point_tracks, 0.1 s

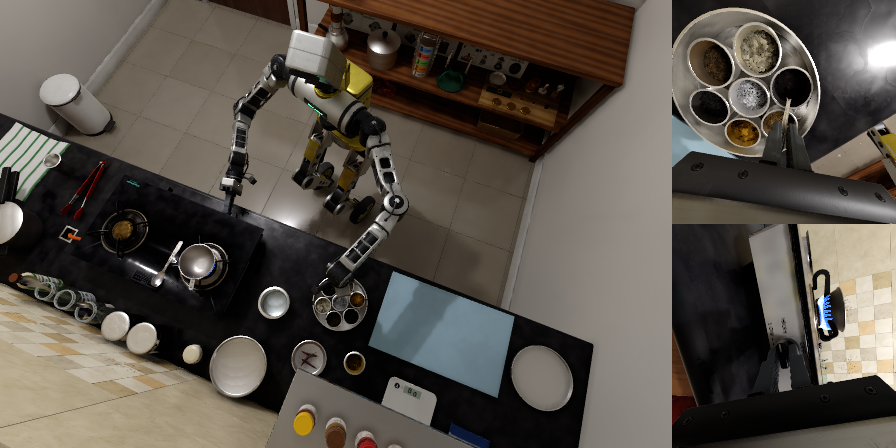R -427 -51 1342, -17 98 -9, -5 -10 -99, 15. L 21 217 1228, 6 32 95, -22 -92 32, 8. Base. Camera 1309, -1 -33 -94
0: (232.4, 180.4, 1.353)
1: (227.9, 210.6, 1.359)
2: (224.7, 209.4, 1.324)
10: (339.1, 277.8, 1.115)
11: (340.0, 279.4, 1.233)
12: (341.7, 287.1, 1.224)
base: (0.000, 0.000, 0.000)

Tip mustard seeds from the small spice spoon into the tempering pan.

0: (232.8, 181.9, 1.352)
1: (228.8, 212.1, 1.358)
2: (225.8, 211.1, 1.327)
10: (345.7, 277.4, 1.123)
11: (340.8, 280.3, 1.240)
12: (342.4, 287.3, 1.231)
